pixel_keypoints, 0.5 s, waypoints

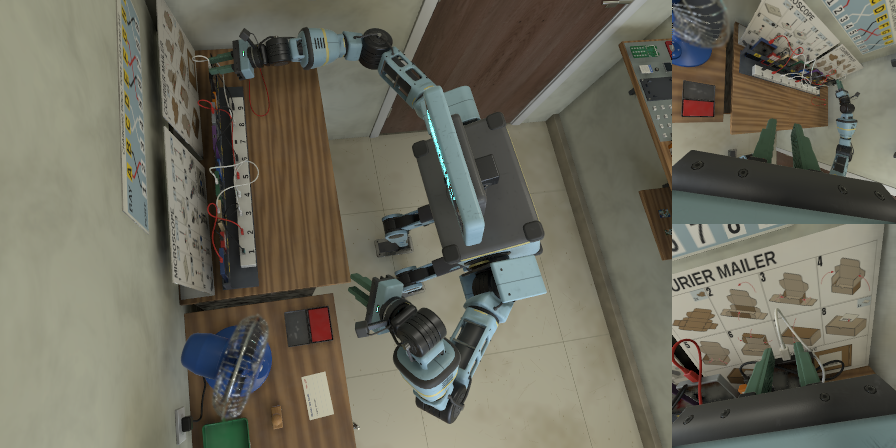R -377 -487 1407, -98 16 12, -12 -96 27, 28. L 44 135 1022, -57 -34 75, 14 -94 -32, 22. Base. Camera 1436, 11 -28 -95

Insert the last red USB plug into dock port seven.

R457240492419255490421240499 L554626500520576500517601500
